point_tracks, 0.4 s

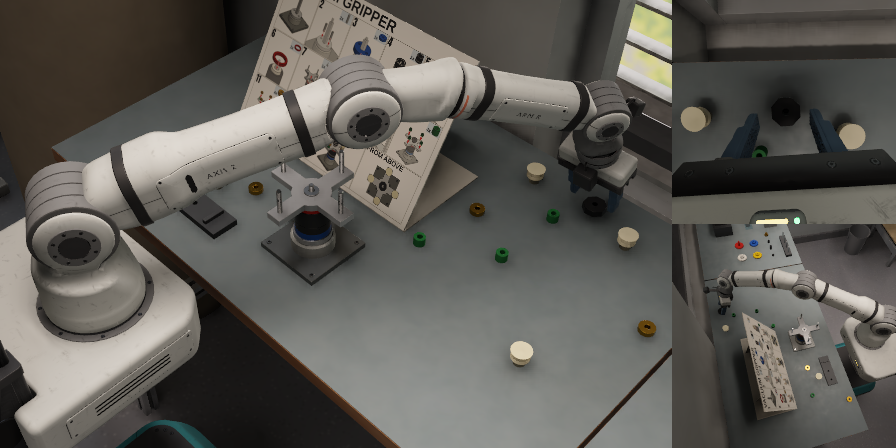R 424 -49 1483, 20 50 84, 75 48 -46, 58. Base. Camera 1068, 0 -70 -71
0: (597.0, 151.4, 1.382)
1: (572.8, 182.3, 1.501)
2: (615.0, 204.4, 1.465)
base: (0.000, 0.000, 0.000)

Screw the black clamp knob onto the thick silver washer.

0: (597.5, 153.9, 1.388)
1: (573.4, 184.5, 1.507)
2: (615.4, 206.5, 1.471)
